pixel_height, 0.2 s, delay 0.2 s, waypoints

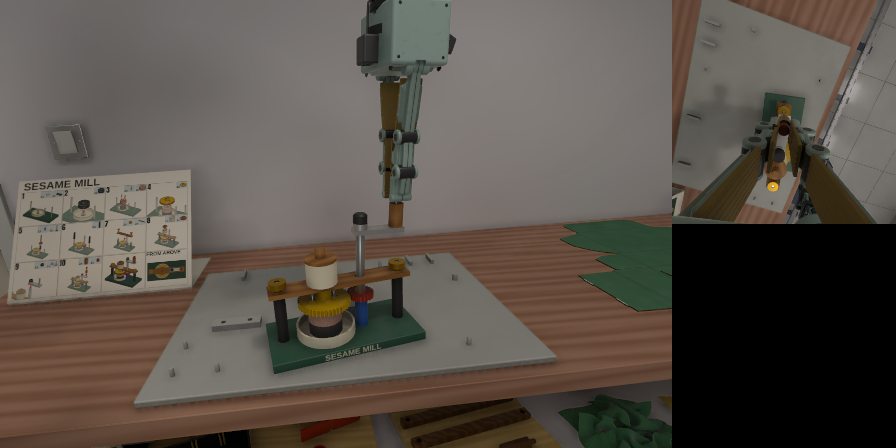R 87 115 553, -4 100 -1, 27 0 -96, 15. Base. Camera 372, -2 30 95, 100 6 0

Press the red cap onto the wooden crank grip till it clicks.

R396183257500500500512 B500499500
